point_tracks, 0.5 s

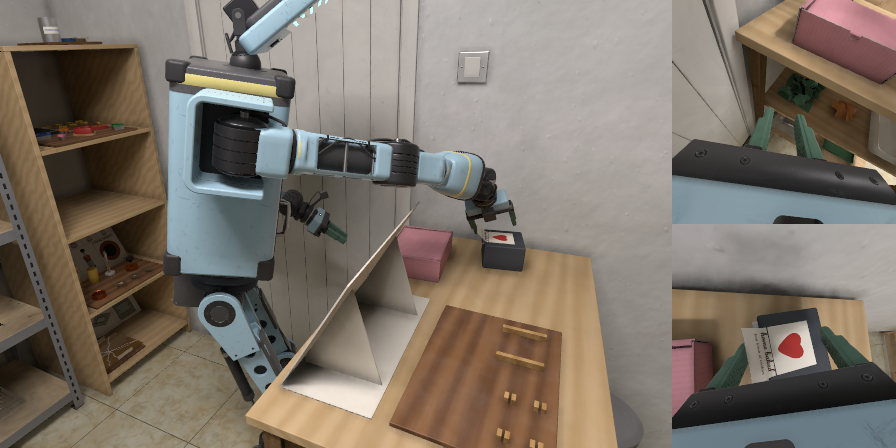R 466 3 1260, 46 58 67, 89 -24 -40, 97. L 23 45 1432, 83 55 14, -11 39 -91, 30. Base. Camera 1418, -3 -92 -39
0: (484.2, 198.8, 1.179)
1: (473.2, 228.7, 1.283)
2: (514.1, 219.4, 1.237)
10: (312.0, 216.8, 1.416)
11: (341.2, 239.6, 1.410)
12: (342.5, 233.4, 1.455)
base: (0.000, 0.000, 0.000)

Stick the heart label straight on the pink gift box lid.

0: (481.8, 198.2, 1.181)
1: (480.3, 225.9, 1.274)
2: (501.8, 221.1, 1.250)
10: (311.9, 216.9, 1.416)
11: (341.1, 239.8, 1.410)
12: (342.5, 233.5, 1.455)
